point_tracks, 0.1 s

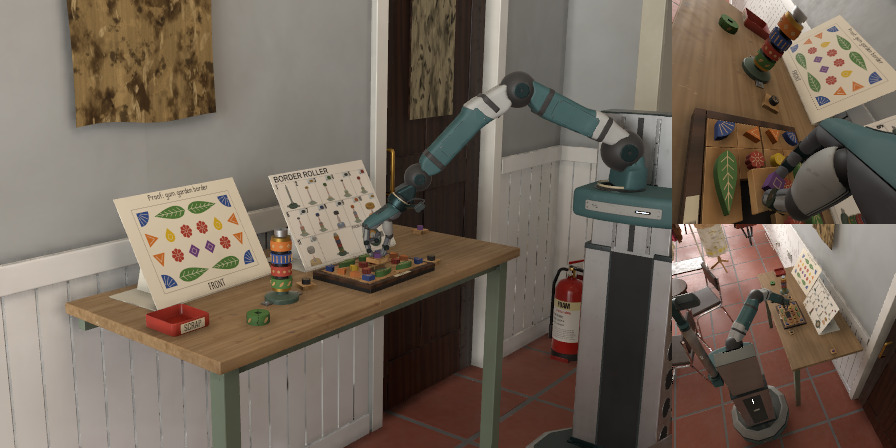R 114 78 2313, 0 96 27, -100 2 -8, 6, tips 16 31 125, 16 61 125, 7 43 69. Base. Camera 674, 0 -97 -23
0: (376.4, 209.2, 2.281)
1: (380.4, 250.8, 2.314)
2: (371.2, 251.0, 2.312)
3: (0.016, 0.031, 0.125)
4: (0.016, 0.061, 0.125)
5: (0.007, 0.043, 0.069)
base: (0.000, 0.000, 0.000)

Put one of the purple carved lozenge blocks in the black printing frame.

0: (376.4, 209.0, 2.285)
1: (379.4, 250.6, 2.317)
2: (372.3, 250.7, 2.316)
3: (0.015, 0.035, 0.125)
4: (0.016, 0.058, 0.124)
5: (0.006, 0.043, 0.069)
base: (0.000, 0.000, 0.001)
